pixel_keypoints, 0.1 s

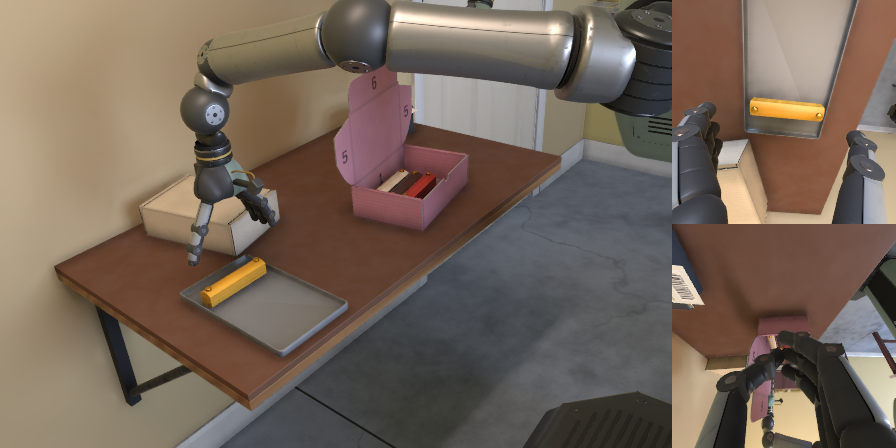R 304 -370 1577, -23 97 -1, 86 20 -48, 0, tips 0 -8 145, 23 2 146, 0 6 148, -23 2 146. L -184 23 1170, 10 87 48, -64 43 -64, 126, tips 0 83 141, 23 -81 143, 0 -81 143, -23 -81 143. Base. Camera 695, -8 -87 -49

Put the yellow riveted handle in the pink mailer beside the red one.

R639190500622264501632265499t500502499i500500500m500496498r500499500 L378428497357549497420495497t500500500i500500500m500500500r500500500 B500500500
